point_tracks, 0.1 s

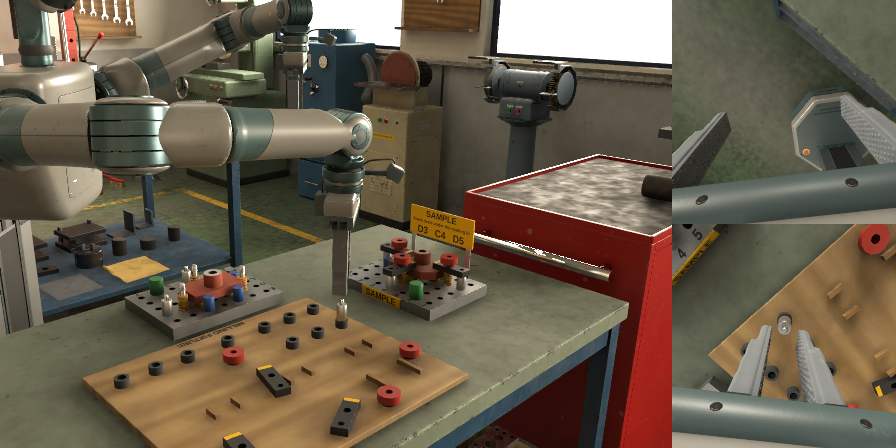R 8 101 1155, -2 95 31, -11 30 -95, 29. L -98 -251 1654, -1 95 31, -2 31 -95, 128. Base. Camera 540, 1 -95 -31
0: (341.5, 215.1, 1.118)
1: (341.4, 276.9, 1.178)
2: (338.4, 288.1, 1.131)
10: (294.4, 69.8, 1.618)
11: (292.3, 125.1, 1.584)
12: (296.9, 115.3, 1.725)
base: (0.000, 0.000, 0.000)

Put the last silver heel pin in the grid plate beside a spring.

0: (341.6, 218.3, 1.118)
1: (342.2, 280.0, 1.178)
2: (339.0, 291.3, 1.131)
10: (294.0, 69.5, 1.617)
11: (292.0, 124.9, 1.583)
12: (296.6, 115.1, 1.724)
